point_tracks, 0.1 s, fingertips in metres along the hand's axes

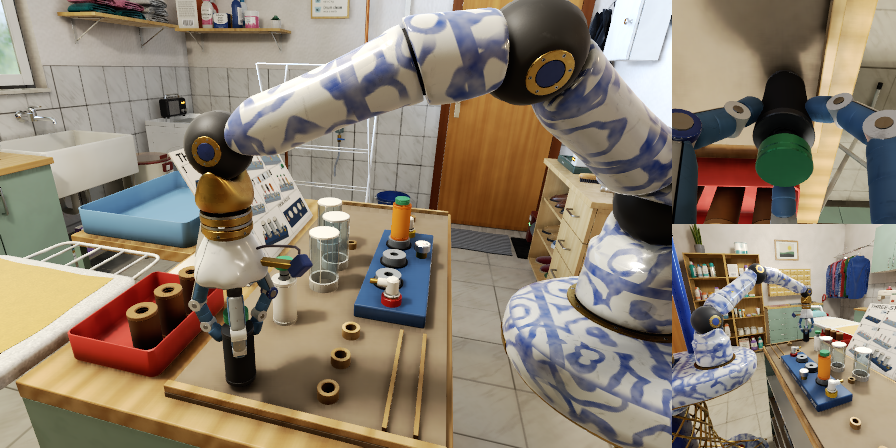R -131 147 522, -2 93 37, -68 26 -69, 35, tips 0 -25 146, 22 13 146, -22 12 146. Base. Camera 422, 2 -93 -37
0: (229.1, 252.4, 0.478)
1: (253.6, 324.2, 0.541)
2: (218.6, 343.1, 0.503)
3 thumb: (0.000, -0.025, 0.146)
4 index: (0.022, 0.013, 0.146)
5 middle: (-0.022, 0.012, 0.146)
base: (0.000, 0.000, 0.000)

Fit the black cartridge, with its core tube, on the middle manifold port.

0: (229.9, 226.6, 0.468)
1: (250.3, 305.0, 0.527)
2: (224.2, 317.9, 0.499)
3 thumb: (0.000, -0.012, 0.141)
4 index: (0.005, 0.003, 0.138)
5 middle: (-0.004, 0.003, 0.138)
